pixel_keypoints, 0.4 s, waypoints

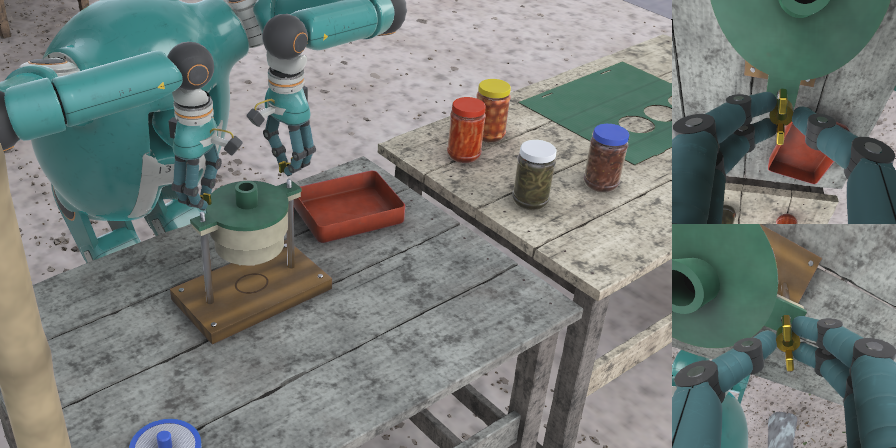R -223 -47 1530, -1 81 58, -43 52 -74, 10, tips 0 -13 146, 12 14 146, -12 14 147. L -83 -108 1615, -1 81 58, -69 -43 58, 11, tips 0 15 146, 12 -14 147, -12 -12 147. Base. Camera 1110, 1 -81 -58

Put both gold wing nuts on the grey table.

R360359498368448496361457501t500505498i500496498m500496499 L450312498448400497455407500t500495498i500504499m500503499
